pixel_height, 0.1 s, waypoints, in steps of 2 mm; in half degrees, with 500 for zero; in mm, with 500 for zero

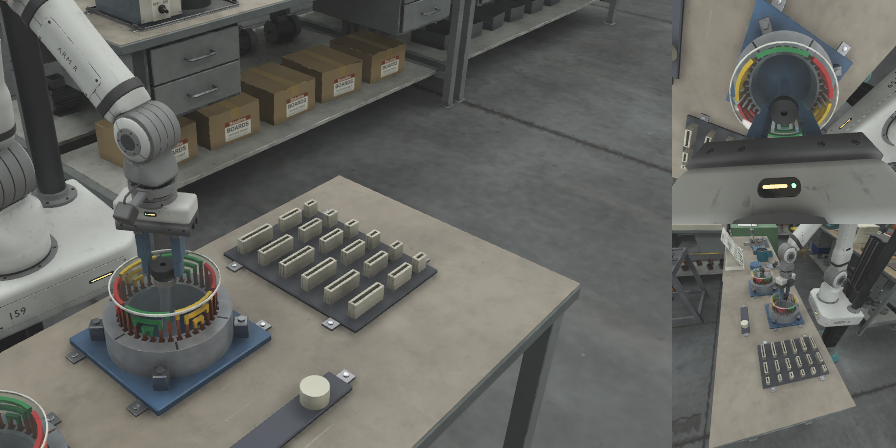R -242 671 926, 0 100 0, -99 0 13, 38. Camera 1675, 2 54 84, 100 -3 0

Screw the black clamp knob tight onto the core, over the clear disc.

R163265502500555500462
